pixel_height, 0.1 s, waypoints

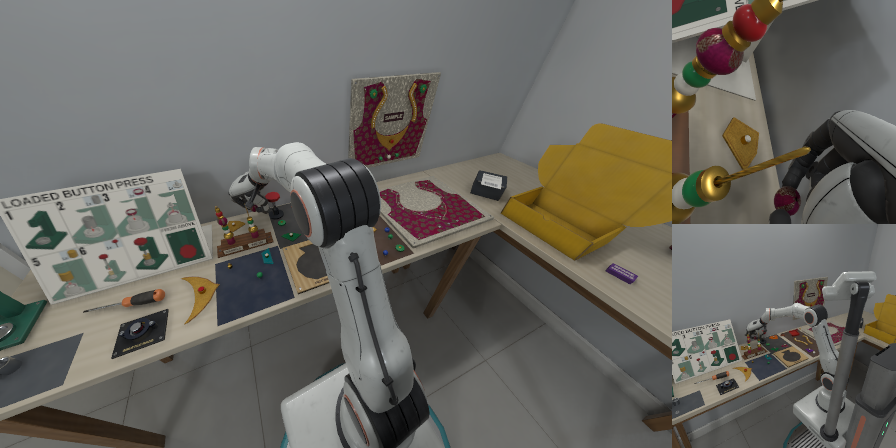R -312 540 692, 7 95 30, -94 -4 34, 11, tips 25 44 154, 25 90 156, 9 63 90, -14 60 80, -31 59 72. Base. Camera 595, 0 66 75, 100 0 0

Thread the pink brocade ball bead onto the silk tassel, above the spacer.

R253204107500524500489t501510497i501491497m500501500r500500500l501500500 B500499500
